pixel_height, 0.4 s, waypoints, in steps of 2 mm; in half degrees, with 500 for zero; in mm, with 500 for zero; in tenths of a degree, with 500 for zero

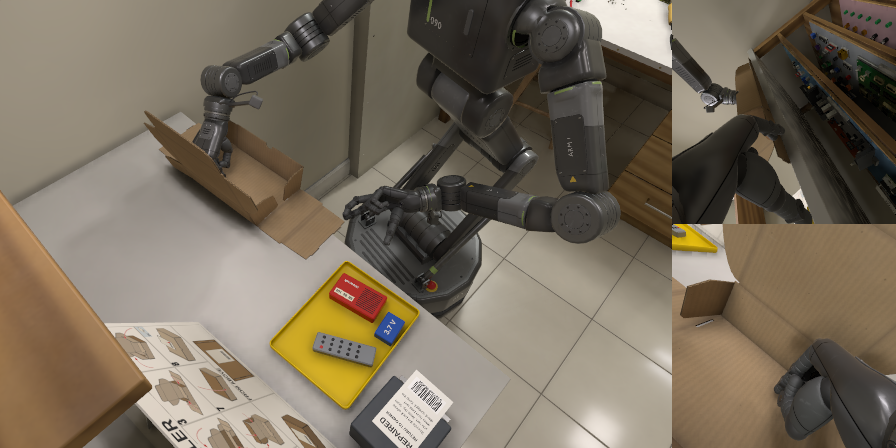R -265 819 726, 10 98 -18, -43 -12 -89, 0, tips 21 44 80, 17 48 125, 6 43 74, -10 40 66, -22 39 60. L 82 857 608, -64 7 -76, 77 0 -64, 96, tips 15 12 123, 24 -106 124, 7 -106 125, -10 -40 66, -21 -39 60. Base. Camera 1664, 1 81 58, 100 -1 0

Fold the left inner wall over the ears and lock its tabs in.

R224179417502500499500t500500500i497515503m500501500r500500500l500500500 L358234404498499502499t500499500i500501500m500501500r500500500l499500500 B500500500
